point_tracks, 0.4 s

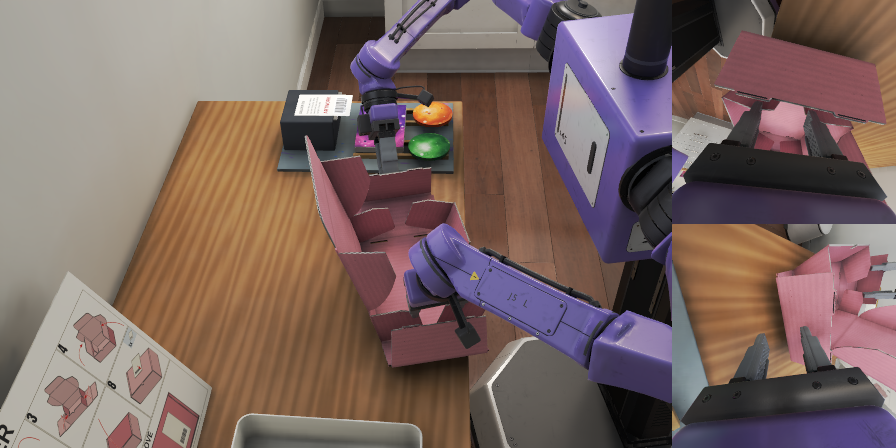R 100 -96 1430, 12 99 -6, 6 -6 -100, 46. L 154 121 1161, 7 36 93, -98 20 0, 60. Base. Camera 980, -7 -73 -68
0: (379.9, 109.6, 1.437)
1: (385.5, 174.3, 1.463)
2: (390.0, 169.7, 1.398)
10: (439.8, 279.3, 1.049)
11: (409.8, 306.9, 1.161)
12: (460.7, 296.8, 1.161)
base: (0.000, 0.000, 0.000)

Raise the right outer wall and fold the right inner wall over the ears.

0: (379.9, 109.7, 1.437)
1: (385.5, 174.3, 1.463)
2: (390.0, 169.8, 1.398)
10: (437.1, 282.9, 1.054)
11: (406.8, 310.6, 1.165)
12: (458.4, 300.5, 1.165)
